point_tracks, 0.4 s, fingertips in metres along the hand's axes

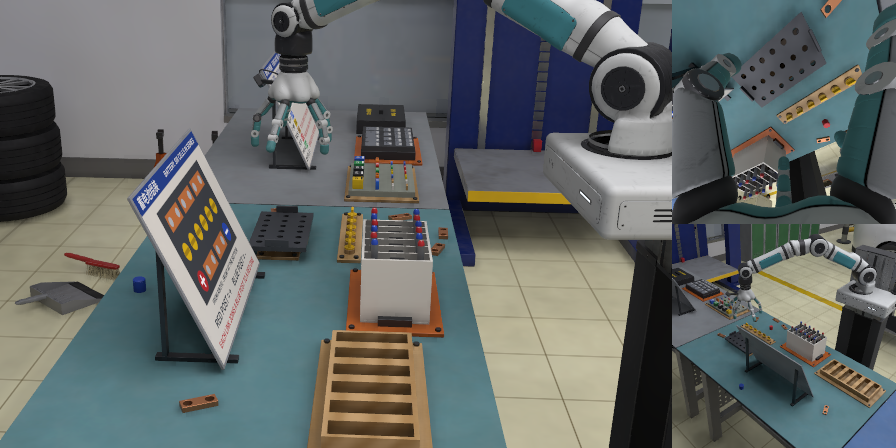R -88 -175 1795, -1 94 34, 100 3 -4, 148, tips 0 -82 147, 112 -37 129, 48 66 147, -48 66 147, -113 -37 129. Base. Camera 684, 1 -94 -34
0: (292.8, 83.7, 1.755)
1: (253.9, 139.4, 1.799)
2: (332.8, 141.0, 1.792)
3 thumb: (0.000, -0.082, 0.147)
4 index: (0.112, -0.037, 0.129)
5 middle: (0.048, 0.066, 0.147)
6 ring: (-0.048, 0.066, 0.147)
7 little: (-0.113, -0.037, 0.129)
base: (0.000, 0.000, 0.000)

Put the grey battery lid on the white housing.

0: (286.5, 134.5, 1.791)
1: (248.1, 187.6, 1.836)
2: (325.7, 189.8, 1.829)
3 thumb: (0.000, -0.083, 0.147)
6 ring: (-0.049, 0.066, 0.147)
7 little: (-0.112, -0.036, 0.130)
